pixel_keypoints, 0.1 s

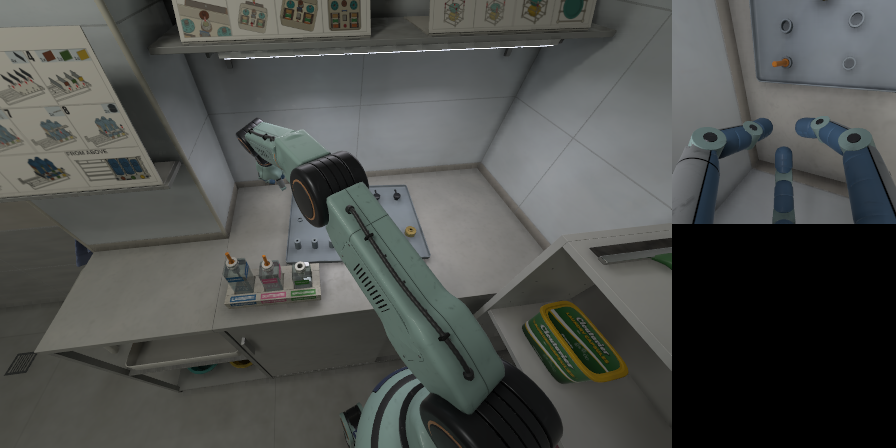R -203 -153 887, 2 28 96, -47 85 -24, 26, tips 0 -21 147, 18 11 147, -18 10 147. Base. Camera 1561, 0 -65 -76

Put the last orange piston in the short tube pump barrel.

R446416560456430552452442557t500500500i500500500m501500500 B500500500
